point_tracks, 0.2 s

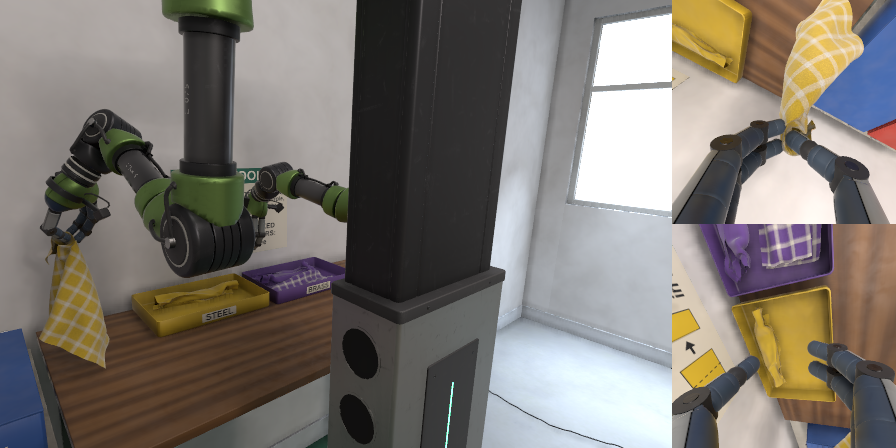R -265 47 1188, -31 90 30, 54 42 -73, 49, tips 0 -34 145, 12 33 147, -12 33 147. L -539 21 809, -41 70 58, -47 37 -80, 0, tips 0 10 144, 12 -6 147, -12 -7 146. Base. Camera 1344, 4 -98 -21
0: (256.0, 201.6, 1.153)
1: (241.8, 233.5, 1.214)
2: (250.6, 243.9, 1.163)
3: (0.000, -0.034, 0.145)
4: (0.012, 0.033, 0.147)
5: (-0.012, 0.033, 0.147)
10: (71.8, 188.7, 0.740)
11: (64.9, 235.2, 0.801)
12: (74.8, 231.3, 0.817)
13: (0.000, 0.010, 0.144)
14: (0.012, -0.006, 0.147)
15: (-0.012, -0.007, 0.146)
base: (0.000, 0.000, 0.000)

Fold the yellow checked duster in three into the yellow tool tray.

0: (259.9, 202.5, 1.145)
1: (244.6, 234.8, 1.203)
2: (253.4, 245.2, 1.152)
5: (-0.012, 0.033, 0.146)
10: (81.1, 178.1, 0.737)
11: (72.7, 224.1, 0.800)
12: (83.7, 221.7, 0.815)
13: (0.000, -0.013, 0.131)
14: (0.012, 0.014, 0.136)
15: (-0.012, 0.012, 0.136)
